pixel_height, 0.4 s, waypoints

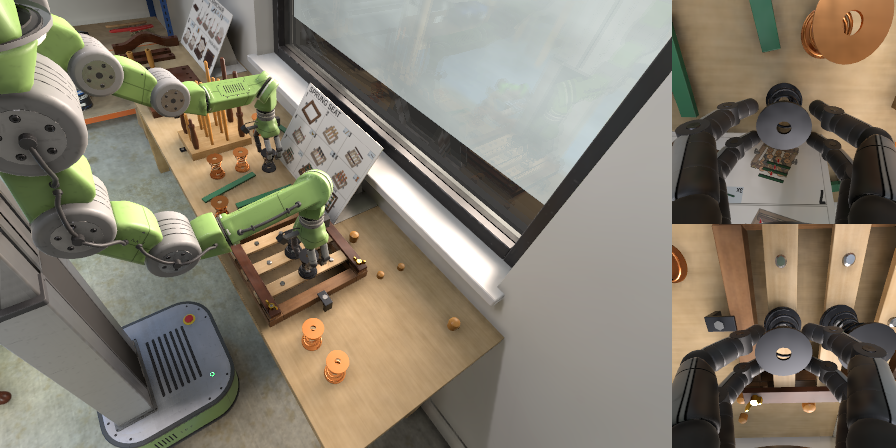R 2 801 580, 0 100 0, -56 0 83, 35, tips 18 -25 146, 18 25 146, -18 26 146, -18 -24 146. L -167 839 1059, 0 100 0, -55 0 84, 48, tips 18 31 147, 18 -33 147, -18 -32 146, -18 32 146. Base. Camera 911, 7 75 66, 100 -9 0

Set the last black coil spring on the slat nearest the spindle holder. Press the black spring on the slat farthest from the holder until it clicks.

R309253132500500500534t500483500i500517500m500516500r500482501 L267152072500500500484t500492500i500509500m500508500r500492500 B500500500
